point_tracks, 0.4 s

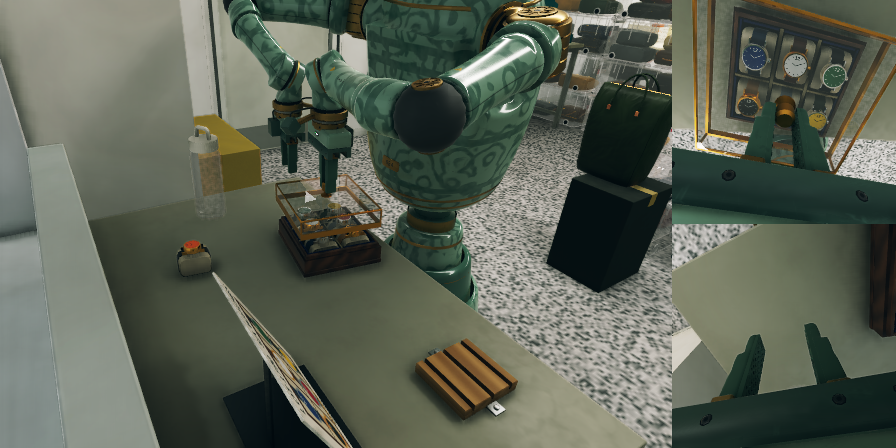R -113 -145 1118, -3 87 49, 37 47 -80, 41. L -16 -80 925, -2 87 48, -38 -46 81, 18. Base. Camera 539, 3 -87 -49
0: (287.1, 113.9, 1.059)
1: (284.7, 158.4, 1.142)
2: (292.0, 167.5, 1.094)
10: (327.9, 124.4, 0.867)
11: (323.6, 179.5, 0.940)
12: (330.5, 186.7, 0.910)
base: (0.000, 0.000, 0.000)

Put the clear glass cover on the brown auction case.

0: (287.1, 114.0, 1.059)
1: (284.7, 158.5, 1.142)
2: (292.0, 167.6, 1.094)
10: (330.8, 127.4, 0.879)
11: (327.8, 183.2, 0.945)
12: (331.6, 187.0, 0.929)
